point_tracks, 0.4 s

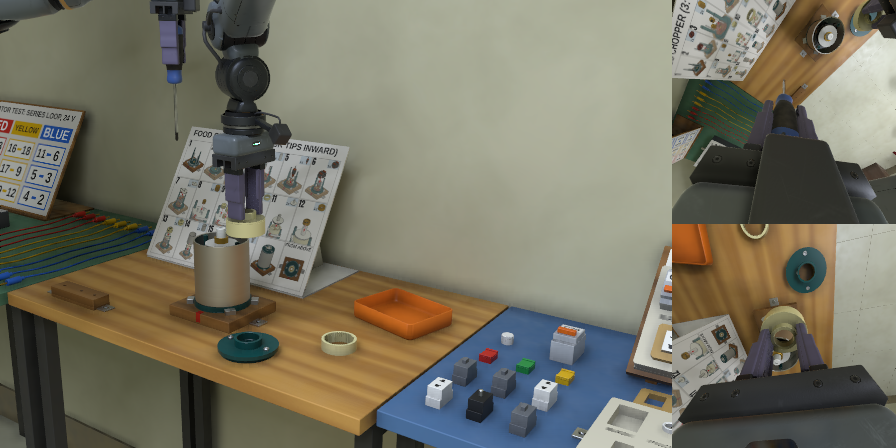R -145 -24 1218, -1 96 28, -57 22 -79, 33. L -286 -295 1345, -1 96 26, -9 26 -96, 30. Base. Camera 514, 1 -96 -27
0: (242.8, 133.2, 1.185)
1: (255.2, 204.4, 1.239)
2: (233.4, 211.2, 1.197)
10: (170.1, -15.2, 1.314)
11: (168.8, 56.7, 1.322)
12: (177.2, 55.2, 1.369)
base: (0.000, 0.000, 0.000)

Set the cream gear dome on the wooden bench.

0: (274.9, 142.2, 1.110)
1: (284.0, 218.7, 1.158)
2: (267.4, 224.5, 1.127)
10: (170.2, -15.5, 1.313)
11: (171.4, 56.0, 1.335)
12: (174.8, 55.4, 1.355)
